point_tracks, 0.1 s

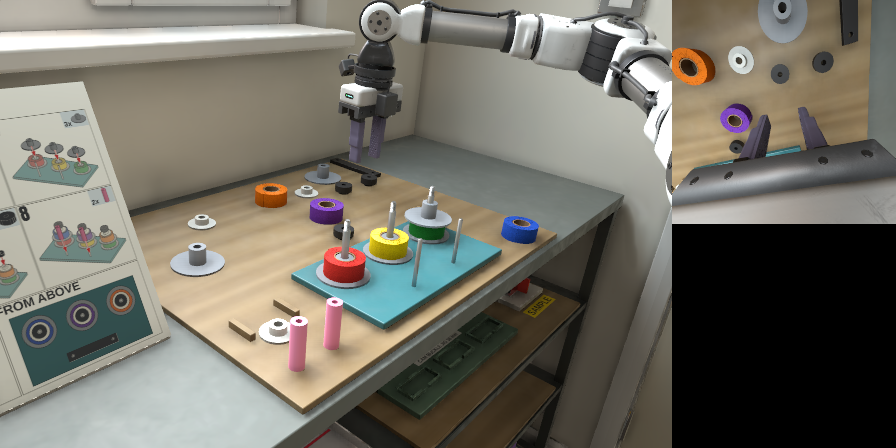R 52 -126 1015, -9 90 43, 71 -24 66, 40. Base. Camera 404, 7 -91 -41
0: (372.2, 83.9, 0.964)
1: (352.7, 154.6, 0.995)
2: (375.3, 149.1, 1.035)
base: (0.000, 0.000, 0.000)

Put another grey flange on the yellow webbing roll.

0: (355.5, 83.7, 1.005)
1: (337.1, 151.5, 1.037)
2: (358.7, 145.9, 1.078)
